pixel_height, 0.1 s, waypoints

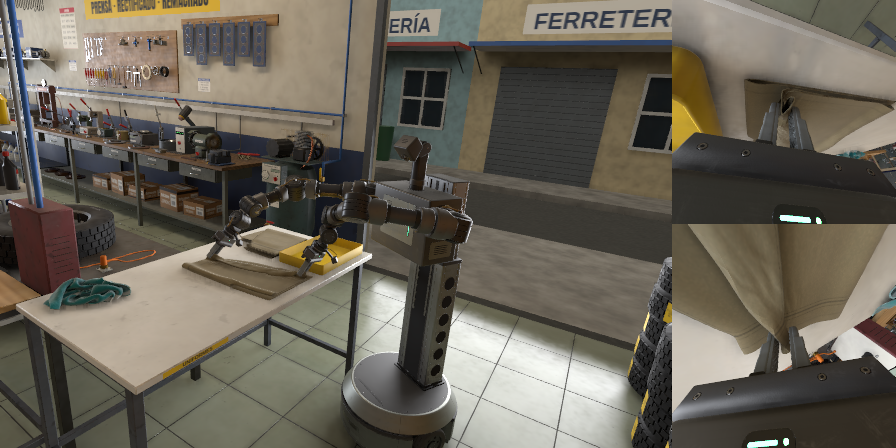R -518 726 1768, -58 78 -22, -29 -45 -84, 16. L -97 725 1636, -49 87 -1, -42 -25 -87, 16. Base. Camera 757, 2 29 96, 100 -7 0

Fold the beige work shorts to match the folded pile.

R210254031500500500505 L301272032500500500504 B500500500
